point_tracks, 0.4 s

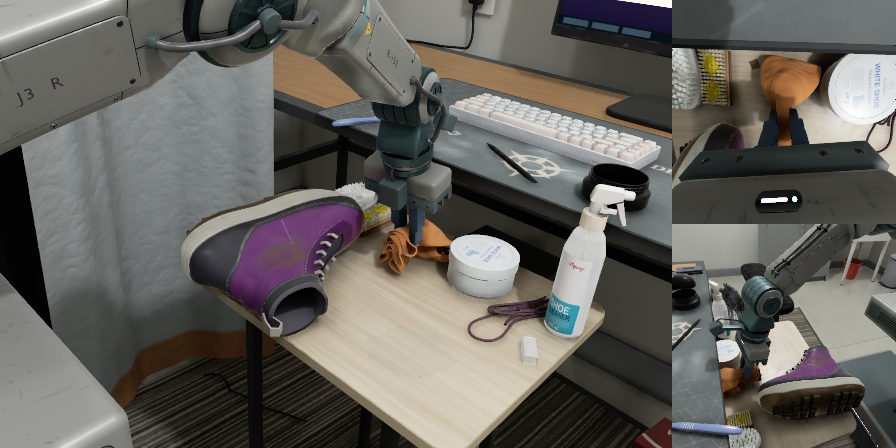R 104 13 881, 9 76 64, 79 34 -51, 14. Camera 1040, 5 -88 -48
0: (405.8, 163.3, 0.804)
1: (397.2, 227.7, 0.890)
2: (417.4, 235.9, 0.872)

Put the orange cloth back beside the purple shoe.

0: (404.4, 178.7, 0.816)
1: (398.0, 241.4, 0.900)
2: (414.3, 248.3, 0.885)
